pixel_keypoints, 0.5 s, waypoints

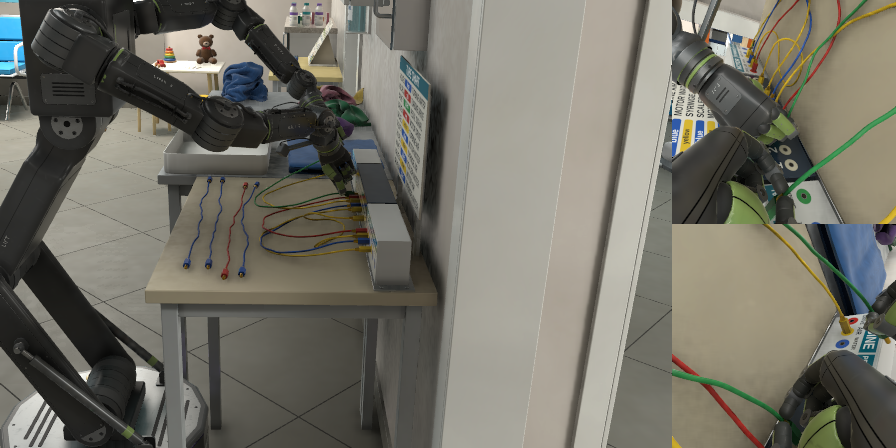R 21 -70 1831, 43 89 15, -6 -14 99, 0, tips 17 36 107, 19 54 109, 7 43 68, -10 42 59, -22 40 54. L 3 -171 1938, 52 79 32, -4 -35 94, 0, tips 18 -38 107, 19 -55 108, 6 -44 67, -10 -41 60, -21 -40 54. Base. Camera 597, 3 -94 -34

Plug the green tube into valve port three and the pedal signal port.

R490391500511457500510456500t500505497i501496497m500501499r500500499l501501500 L476344500t500497499i501503498m500500500r500500500l500500500 B500500500
